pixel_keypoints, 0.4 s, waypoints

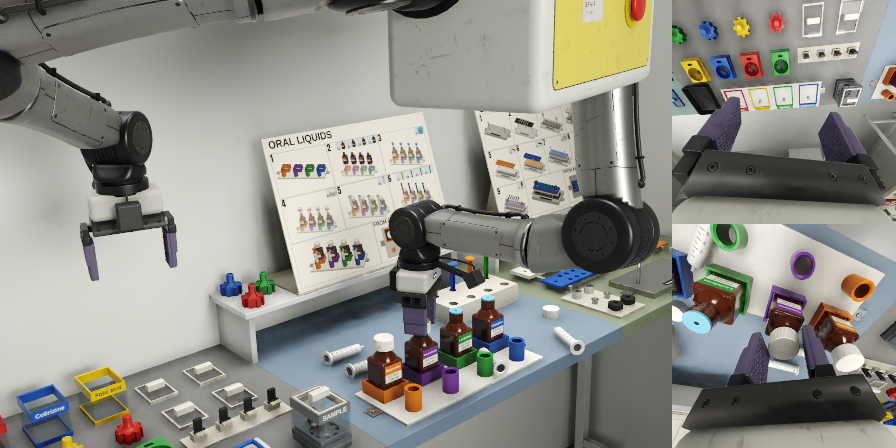R 144 167 1285, 5 96 28, -38 28 -88, 42. L -282 53 1041, 5 96 28, 93 -15 35, 94. Base. Camera 1486, -5 -96 -28

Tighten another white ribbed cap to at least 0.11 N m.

R581545500575633503590655497 L286430500 B500500500
